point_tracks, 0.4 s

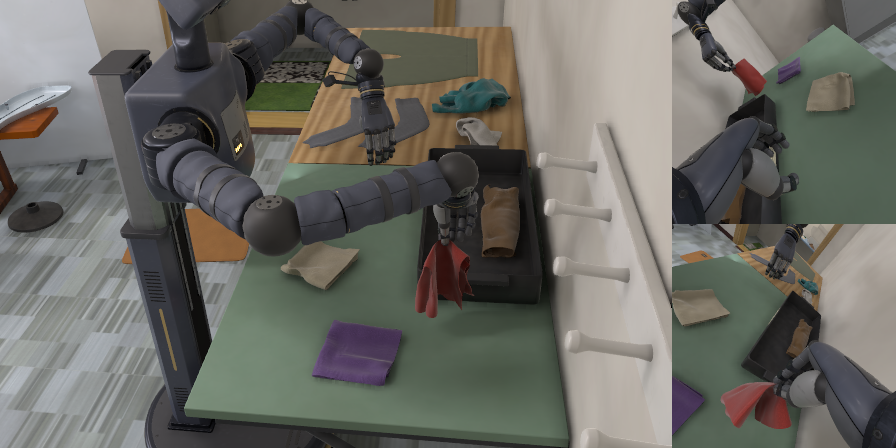R 209 24 1373, 5 83 55, 16 -55 82, 0, tips 15 40 125, 22 52 126, 4 51 126, -13 47 122, -28 49 109. L 88 -171 1780, 6 83 55, -11 -55 83, 40, tips 15 -20 124, 21 -74 125, 4 -74 126, -13 -75 122, -28 -77 109. Base. Camera 1019, -6 -83 -55
0: (446.5, 180.8, 1.307)
1: (444.4, 238.3, 1.364)
2: (444.8, 232.4, 1.381)
3: (0.015, 0.040, 0.125)
4: (0.022, 0.052, 0.126)
5: (0.004, 0.051, 0.126)
6: (-0.013, 0.047, 0.122)
7: (-0.028, 0.049, 0.109)
10: (368.9, 109.2, 1.714)
11: (368.8, 148.2, 1.805)
12: (372.4, 159.5, 1.756)
13: (0.015, -0.020, 0.124)
14: (0.021, -0.074, 0.125)
15: (0.004, -0.074, 0.126)
16: (-0.013, -0.075, 0.122)
17: (-0.028, -0.077, 0.109)
base: (0.000, 0.000, 0.000)

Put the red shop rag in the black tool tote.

0: (461.9, 168.5, 1.351)
1: (459.5, 225.4, 1.406)
2: (459.6, 220.0, 1.423)
3: (0.016, 0.054, 0.120)
4: (0.020, 0.043, 0.123)
5: (0.004, 0.048, 0.124)
6: (-0.013, 0.046, 0.122)
10: (368.7, 109.1, 1.714)
11: (368.6, 148.2, 1.805)
12: (372.2, 159.4, 1.756)
16: (-0.012, -0.075, 0.122)
17: (-0.027, -0.077, 0.109)
